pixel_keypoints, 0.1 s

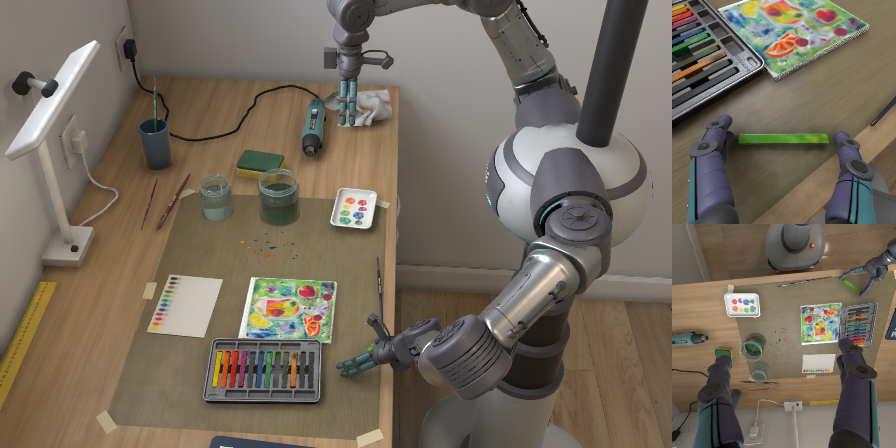R 22 -200 1333, 0 76 65, -7 65 -76, 83, tips 0 -50 96, 8 49 97, -8 49 97. L 44 225 1378, -57 23 79, 67 -43 61, 83, tips 0 48 96, 8 -47 97, -8 -47 97. Camera 1831, 0 -76 -65

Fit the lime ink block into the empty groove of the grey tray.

L569681500541674496508713504t500490500i500510500m500510500
